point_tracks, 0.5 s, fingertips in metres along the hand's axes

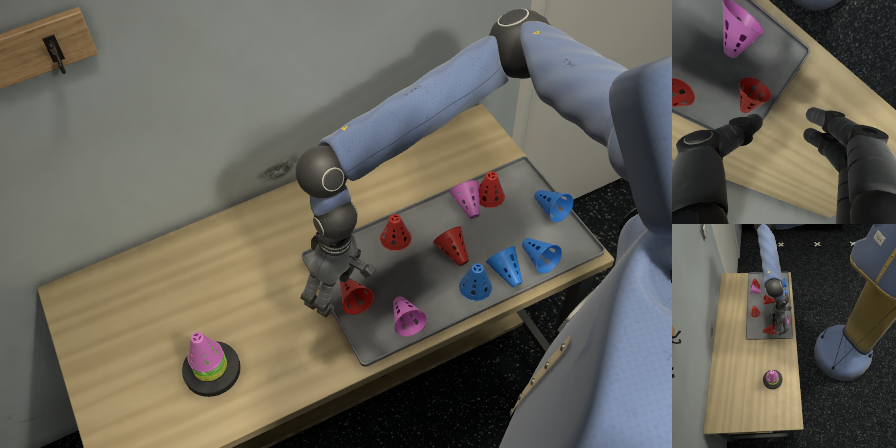R -6 132 1651, -2 54 84, -56 69 -46, 56, tips 0 -40 177, 15 38 178, -15 38 178. Base. Camera 1570, -8 -59 -80
0: (333.1, 257.9, 1.550)
1: (342.5, 274.3, 1.668)
2: (321.6, 301.5, 1.633)
3 thumb: (0.000, -0.040, 0.177)
4 index: (0.015, 0.038, 0.178)
5 middle: (-0.015, 0.038, 0.178)
base: (0.000, 0.000, 0.000)

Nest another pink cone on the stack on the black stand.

0: (346.1, 248.9, 1.572)
1: (369.6, 275.5, 1.672)
2: (340.6, 296.6, 1.649)
